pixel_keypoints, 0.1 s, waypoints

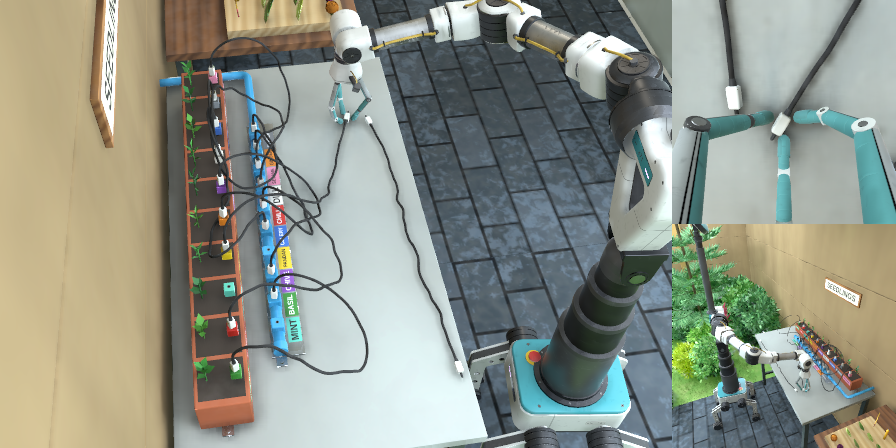R 26 -297 2126, 0 62 78, -98 -14 12, 27, tips 0 -20 199, 17 10 199, -17 10 199. Base. Camera 2294, 0 -62 -78

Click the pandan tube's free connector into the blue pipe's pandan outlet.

R509289501519340501499336501t500500500i500500500m500500500 B500499500
